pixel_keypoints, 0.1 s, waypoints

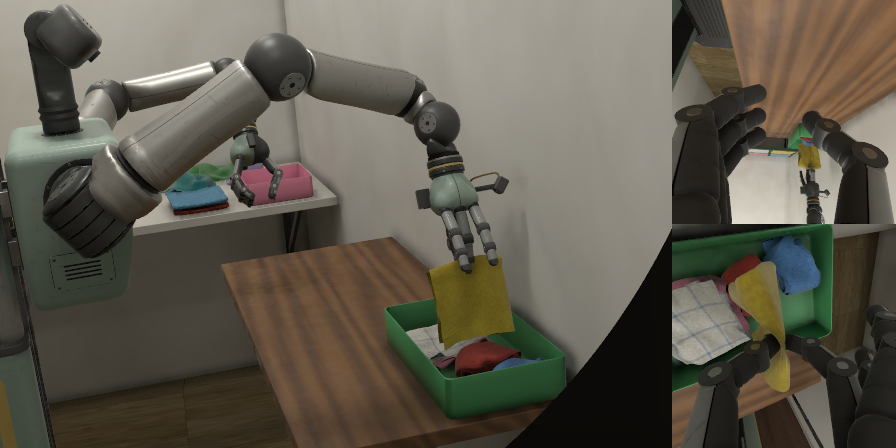R 211 64 1498, 19 98 -9, 11 -12 -99, 0, tips 0 -12 145, 23 78 145, 0 6 146, -23 77 145. L -173 -67 2098, 25 92 -31, 95 -17 27, 33, tips 0 27 145, 23 -24 147, 0 -25 147, -23 -24 147. Base. Camera 686, -9 -96 -27

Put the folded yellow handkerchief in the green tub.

R613456501627564498630562502t500509496i500500500m500488494r500500500 L412385500434453500415458501t500499500i500501500m500500500r500500500 B500501500
